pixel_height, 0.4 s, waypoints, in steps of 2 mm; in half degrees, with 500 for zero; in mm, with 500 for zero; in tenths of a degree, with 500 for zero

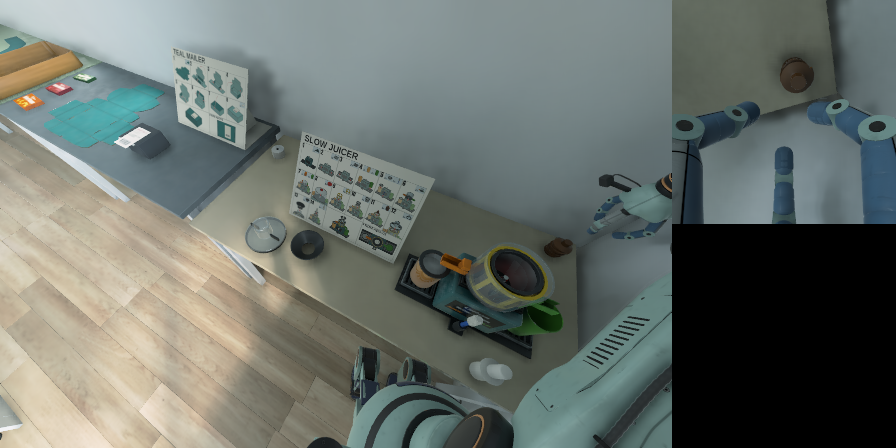R 714 508 311, 6 100 1, 97 -6 25, 46, tips 0 -32 146, 27 16 146, -27 15 146. Base. Camera 1462, 0 85 53, 100 0 0

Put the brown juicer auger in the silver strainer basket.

R576237430499500500501t500500500i500500500m500500500 B500500500
